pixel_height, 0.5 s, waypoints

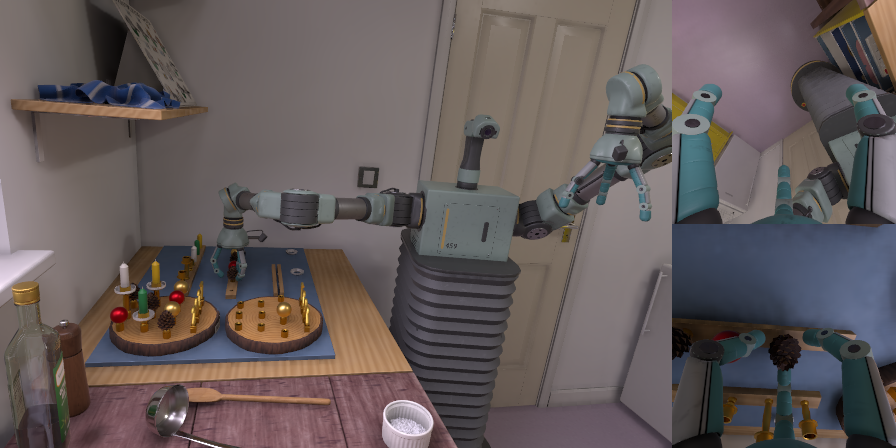R -281 512 1190, 0 100 0, -27 0 -96, 50, tips 0 -33 146, 29 16 147, -28 17 147. L 586 150 859, 0 100 0, -100 0 1, 142, tips 0 82 147, 71 -41 147, -71 -41 147. Base. Camera 568, 2 27 96, 100 -8 0

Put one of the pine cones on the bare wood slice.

R232272055499500500488t500506500i494497499m506496499 L602204418500500500500 B500500500
